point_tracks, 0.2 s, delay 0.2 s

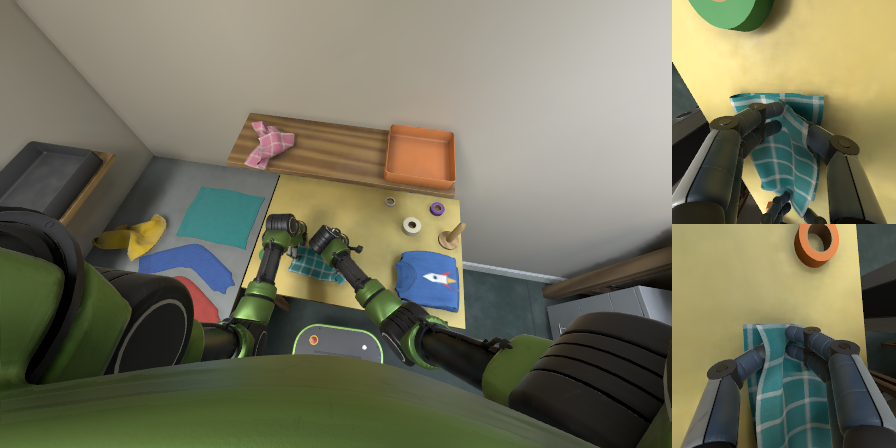R 43 163 963, 26 72 64, -26 69 -67, 2, tips 0 -10 143, 12 10 145, -12 10 145. L -144 114 987, -3 70 72, 43 -64 64, 1, tips 0 9 144, 12 -9 145, -12 -9 146. Base. Camera 957, 0 -46 -89
0: (338.3, 245.0, 0.885)
1: (347.0, 263.8, 0.970)
2: (345.6, 268.5, 0.955)
3: (0.000, -0.010, 0.143)
4: (0.012, 0.010, 0.145)
5: (-0.012, 0.010, 0.145)
10: (295.4, 231.8, 0.901)
11: (299.2, 250.7, 0.993)
12: (296.5, 254.5, 0.980)
13: (0.000, 0.009, 0.144)
14: (0.012, -0.009, 0.145)
15: (-0.012, -0.009, 0.146)
base: (0.000, 0.000, 0.000)

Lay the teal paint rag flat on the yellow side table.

0: (341.5, 243.8, 0.877)
1: (349.1, 256.8, 0.980)
2: (346.0, 267.9, 0.951)
3: (0.000, -0.024, 0.145)
4: (0.012, 0.023, 0.146)
5: (-0.012, 0.023, 0.147)
10: (296.0, 230.7, 0.894)
11: (302.8, 244.5, 1.002)
12: (296.0, 254.1, 0.974)
13: (0.000, 0.024, 0.146)
14: (0.012, -0.022, 0.147)
15: (-0.012, -0.022, 0.147)
base: (0.000, 0.000, 0.001)
